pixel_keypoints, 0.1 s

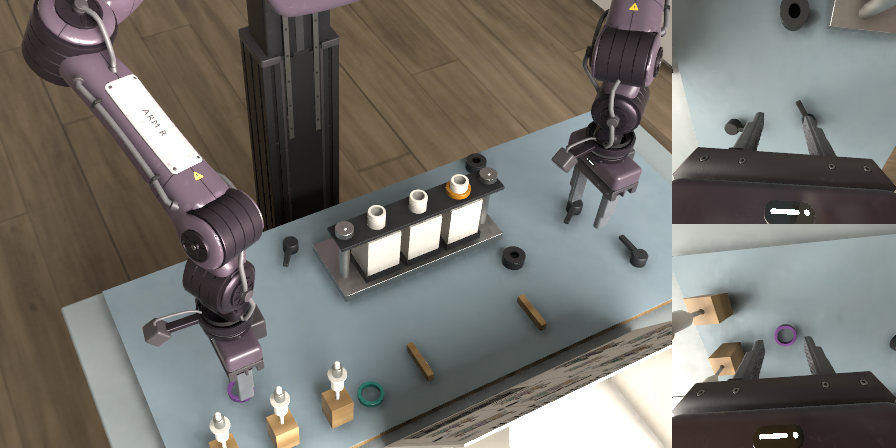R -133 199 1190, 1 66 75, -45 -67 59, 52. L 391 -27 1375, 0 67 74, -45 -66 60, 52. Base. Camera 1933, -1 -67 -74

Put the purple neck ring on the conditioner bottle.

R393643502411752502391691502 L767388500 B500500500
